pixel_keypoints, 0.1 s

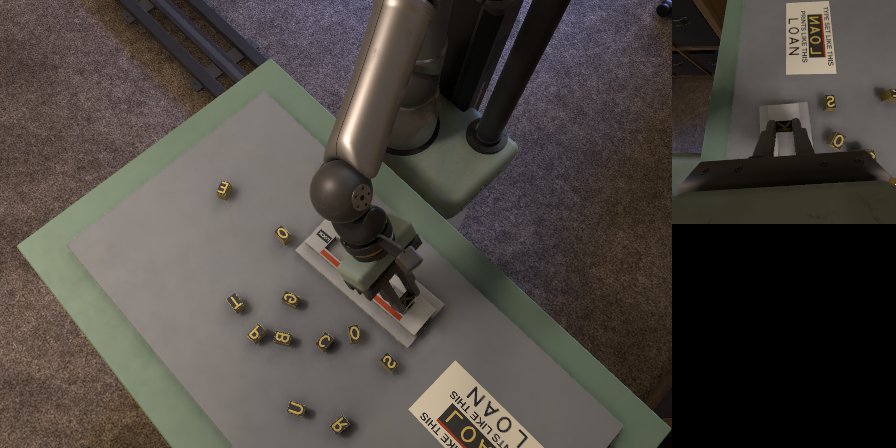R 100 106 842, 42 65 63, -67 69 -27, 23. Base. Camera 1747, 0 -37 -93

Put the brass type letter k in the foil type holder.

R536533510571601506562616514
